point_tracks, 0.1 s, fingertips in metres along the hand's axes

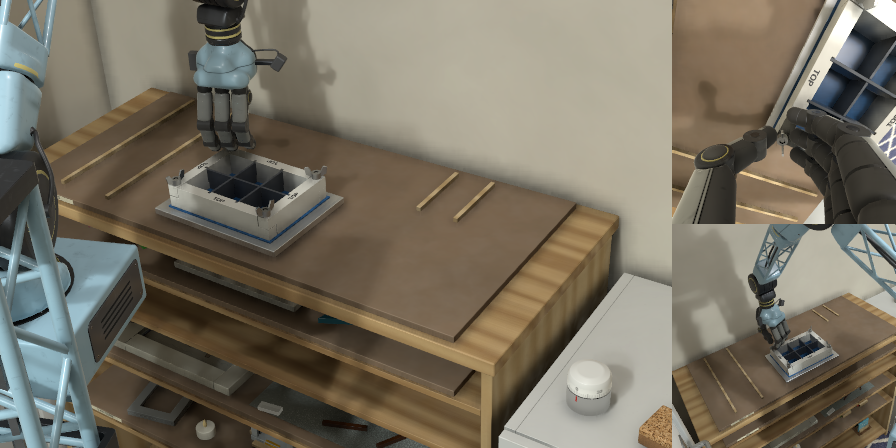R -175 -155 1942, 5 86 51, -22 51 -83, 15, tips 0 -21 176, 30 12 175, 0 18 178, -30 20 179. Camera 1010, -6 -84 -54
0: (226.7, 69.6, 1.881)
1: (236.8, 129.2, 1.957)
2: (230.8, 138.3, 1.928)
3 thumb: (0.000, -0.021, 0.176)
4 index: (0.030, 0.012, 0.175)
5 middle: (0.000, 0.018, 0.178)
6 ring: (-0.030, 0.020, 0.179)

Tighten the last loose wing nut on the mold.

0: (225.7, 62.3, 1.873)
1: (236.1, 121.8, 1.952)
2: (229.7, 131.9, 1.919)
3 thumb: (0.000, -0.023, 0.176)
4 index: (0.030, 0.019, 0.177)
5 middle: (0.000, 0.020, 0.178)
6 ring: (-0.030, 0.021, 0.179)
